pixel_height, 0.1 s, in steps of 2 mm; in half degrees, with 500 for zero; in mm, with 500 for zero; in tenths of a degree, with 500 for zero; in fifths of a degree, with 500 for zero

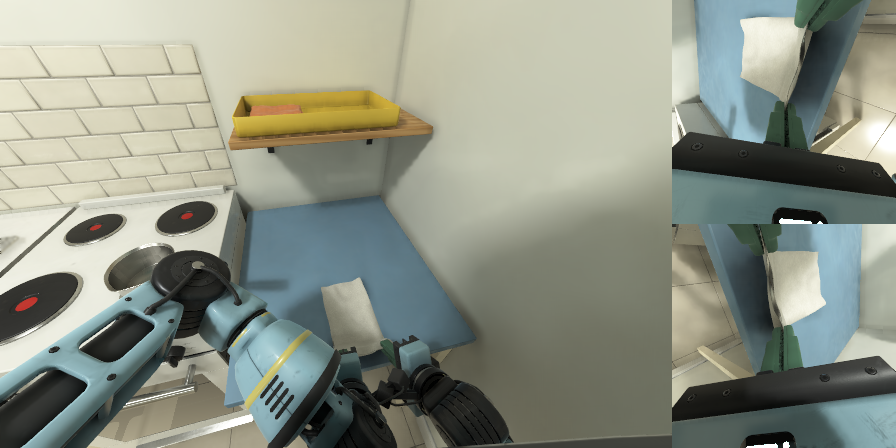R 114 534 205, -30 64 71, -16 -77 62, 2. L 17 534 185, -6 68 73, 15 73 -67, 2. Base. Head -3 40. Camera 1400, 0 64 76, 100 0 0

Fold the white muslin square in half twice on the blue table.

R384335441495501499498 L341346441493500498498 B500500500
